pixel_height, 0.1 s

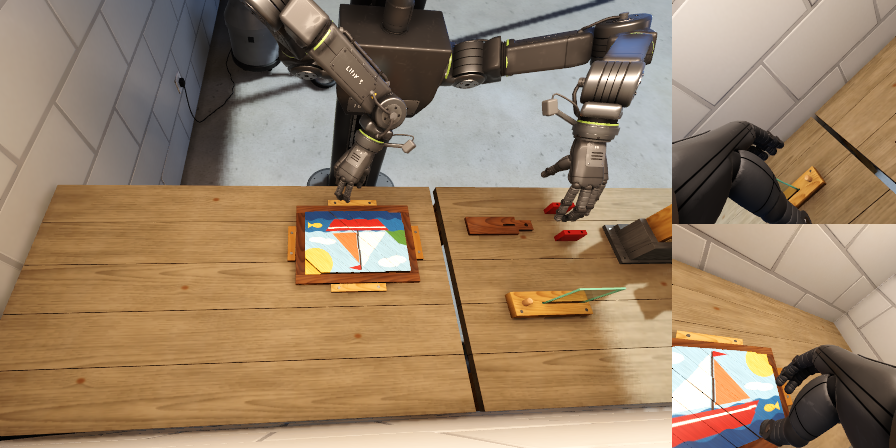R 86 662 454, 2 100 -2, -67 0 -75, 38, tips 13 14 105, 20 64 105, 5 64 105, -8 34 55, -18 33 50. L 456 514 364, 0 100 0, -1 0 100, 81, tips 13 10 103, 18 -89 104, 3 -90 105, -11 -90 102, -24 -88 86. Base. Camera 826, 6 87 48, 100 -7 0

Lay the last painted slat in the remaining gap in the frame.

done
